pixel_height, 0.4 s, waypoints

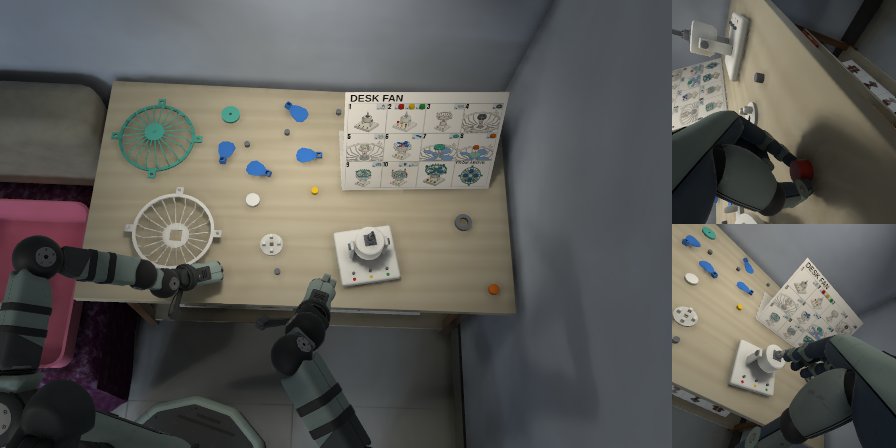R 20 1245 312, 0 100 0, 31 0 95, 81, tips 13 -10 103, 18 89 104, 3 90 105, -11 90 102. L -243 1566 468, -8 92 38, -98 0 -21, 9, tips 13 -22 104, 13 -50 105, 5 -37 60, -9 -34 53. Base. Camera 1580, 5 93 37, 100 -5 0

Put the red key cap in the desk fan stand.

R313302335500500500500 L211272024500500499491t501491499i501508498m500500495r500500497
